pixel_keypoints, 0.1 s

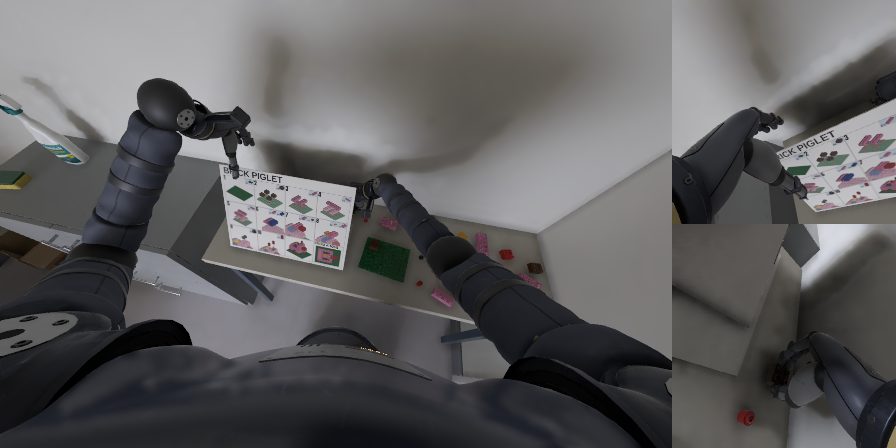R 62 -67 879, 7 39 92, -90 -37 23, 27, tips 15 24 124, 24 64 126, 7 66 125, -9 40 58, -21 40 53. L -237 -170 568, 0 52 85, -9 85 -52, 96, tips 15 12 123, 21 -106 124, 4 -106 125, -13 -107 122, -28 -104 102. Base. Camera 1507, 0 -52 -85

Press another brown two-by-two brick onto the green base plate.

R516440462519468469511464465t502518496i499490498m500492497r500501499l500500499 L386332499 B500500500
